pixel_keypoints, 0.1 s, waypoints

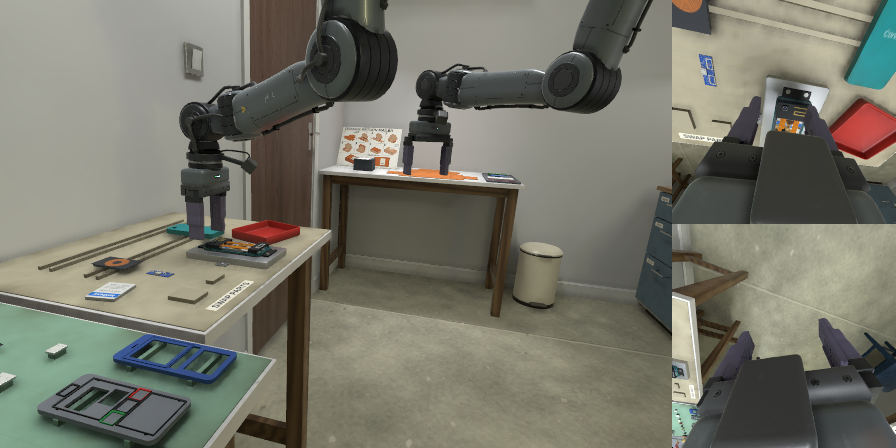R 234 -140 1042, -4 97 24, 97 -2 26, 94. L -257 10 803, -5 97 24, 27 -22 94, 63. Base. Camera 268, 4 -97 -24

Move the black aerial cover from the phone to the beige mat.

R593348499 L380417515393498513370511515 B500500500
